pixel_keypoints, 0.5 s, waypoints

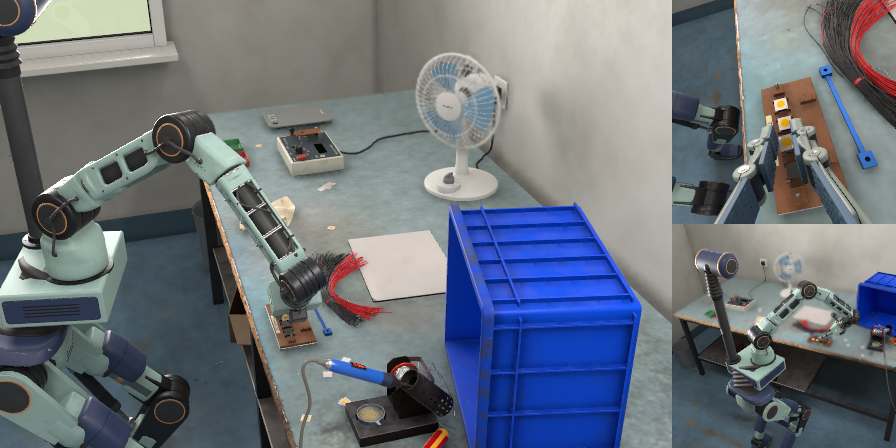R -107 184 1830, -17 29 94, 96 -15 22, 17. Base. Camera 1831, -3 -88 -47

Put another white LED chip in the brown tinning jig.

R456619506443638506457634506 B500500500
